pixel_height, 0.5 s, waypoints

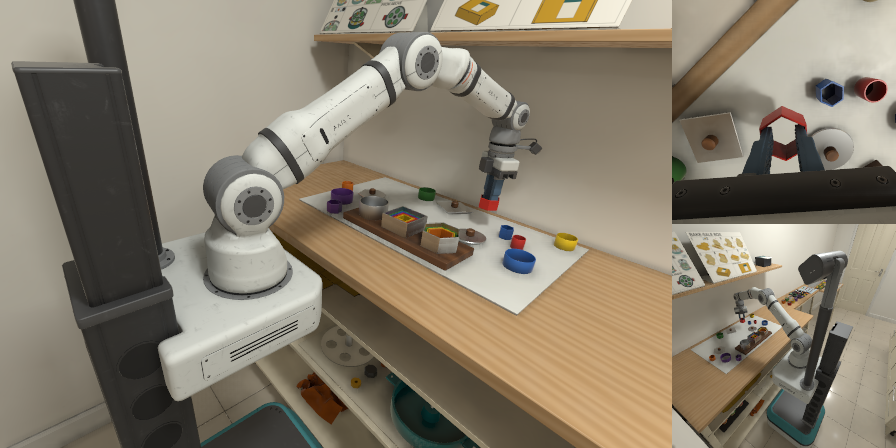R 447 338 919, 0 100 0, 10 0 -99, 24. Base. Camera 433, 2 43 90, 100 -4 0

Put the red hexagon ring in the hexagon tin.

R470200114500495501503
